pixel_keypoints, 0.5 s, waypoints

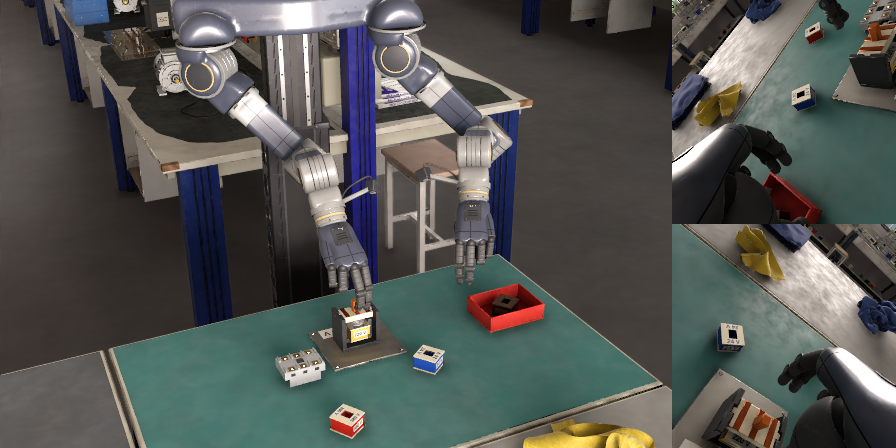R 32 131 1678, 5 89 45, 38 40 -84, 67, tips 15 6 124, 24 88 126, 6 88 125, -10 41 65, -22 39 59. L 257 91 1782, 4 90 44, 13 -44 89, 54, tips 15 -12 124, 24 -81 125, 6 -81 125, -10 -40 66, -21 -39 60. Base. Camera 975, -3 -90 -44

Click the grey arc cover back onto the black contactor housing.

R477558469470626471488663467t500500500i500500500m500500500r500500499l500500500 L628486500626552501627582498t500500500i500500500m500500500r500500500l501500500 B500500500
